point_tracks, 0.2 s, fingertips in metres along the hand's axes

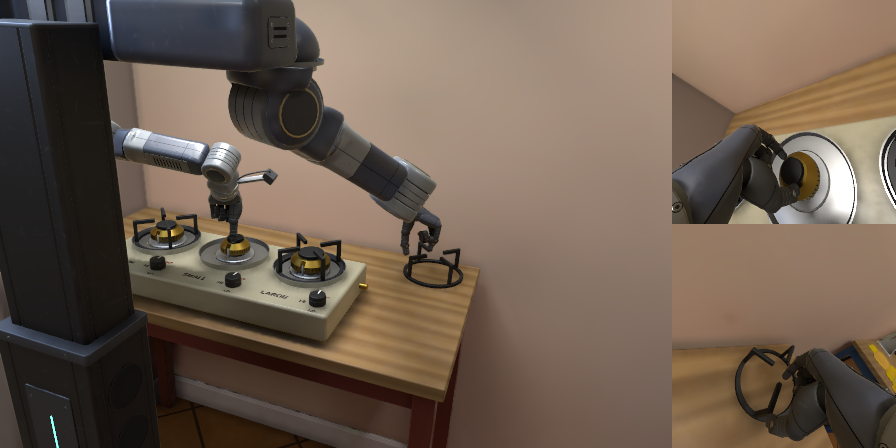R 213 63 1349, -3 93 37, 92 -12 38, 36, tips 15 12 124, 16 82 125, 6 44 74, -10 41 66, -21 39 60. L -247 23 1271, -4 93 38, 16 38 -91, 24, tips 15 -20 124, 16 -74 125, 6 -45 63, -10 -43 56, -22 -42 51. Base. Camera 637, 3 -93 -37
0: (422.0, 203.4, 1.304)
1: (408.3, 248.9, 1.338)
2: (426.9, 246.0, 1.359)
3 thumb: (0.015, 0.012, 0.124)
4 index: (0.016, 0.082, 0.125)
5 middle: (0.006, 0.044, 0.074)
6 ring: (-0.010, 0.041, 0.066)
7 little: (-0.021, 0.039, 0.060)
10: (230.9, 185.3, 1.226)
11: (232.7, 236.1, 1.251)
12: (233.1, 228.9, 1.292)
13 thumb: (0.015, -0.020, 0.124)
14 index: (0.016, -0.074, 0.125)
15 middle: (0.006, -0.045, 0.063)
16 ring: (-0.010, -0.043, 0.056)
17 little: (-0.022, -0.042, 0.051)
base: (0.000, 0.000, 0.000)

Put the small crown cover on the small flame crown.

0: (421.7, 208.3, 1.309)
1: (407.1, 253.4, 1.343)
2: (426.9, 250.3, 1.365)
3 thumb: (0.015, 0.010, 0.124)
4 index: (0.015, 0.084, 0.125)
7 little: (-0.021, 0.039, 0.059)
10: (223.1, 176.3, 1.226)
11: (225.5, 227.9, 1.247)
12: (225.9, 220.0, 1.294)
13 thumb: (0.015, -0.015, 0.125)
14 index: (0.016, -0.079, 0.125)
15 middle: (0.006, -0.044, 0.067)
16 ring: (-0.010, -0.041, 0.058)
17 little: (-0.021, -0.040, 0.053)
